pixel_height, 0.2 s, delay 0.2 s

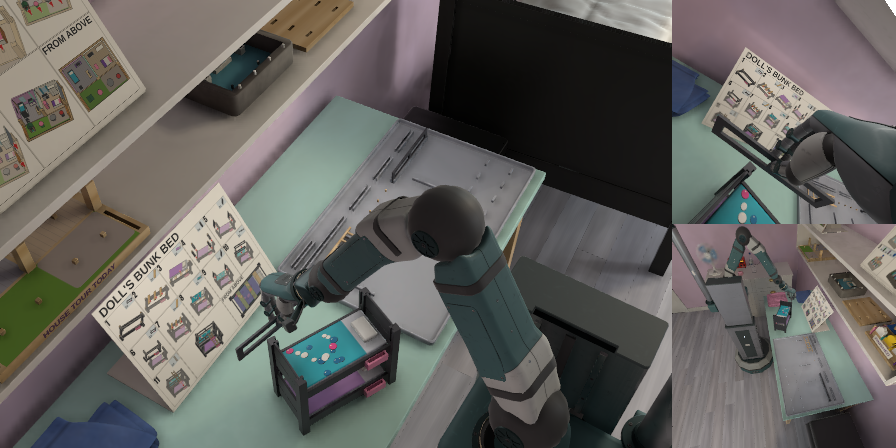R -126 1233 852, -8 100 -2, -70 -5 72, 0, tips 14 38 123, 24 53 125, 6 53 125. Base. Camera 1508, -1 75 66, 100 1 0

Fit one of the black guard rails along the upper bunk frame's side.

R314300263501518500500t502518493i498492496m499492496 B500500500
